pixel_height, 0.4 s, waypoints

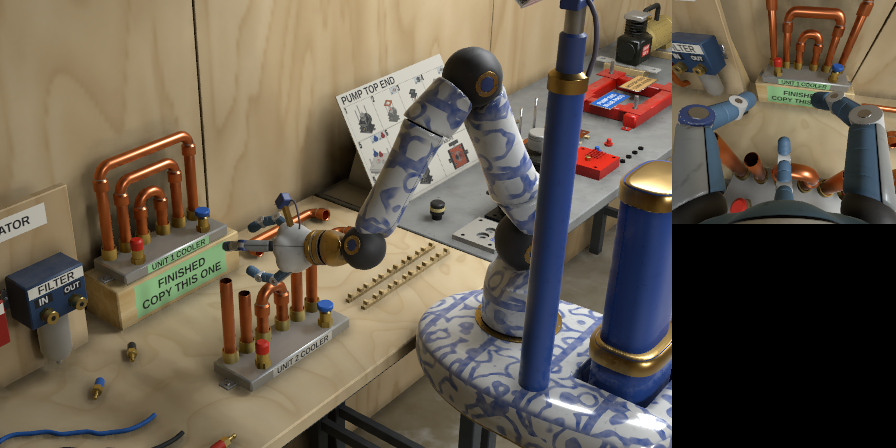R -163 846 1516, -82 28 50, 57 46 68, 71, tips 0 -44 146, 37 21 146, -38 22 146. Base. Camera 1053, 0 47 88, 100 0 0

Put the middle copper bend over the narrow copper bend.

R235232178492482473501t500499500i501501500m500500500 B500500500
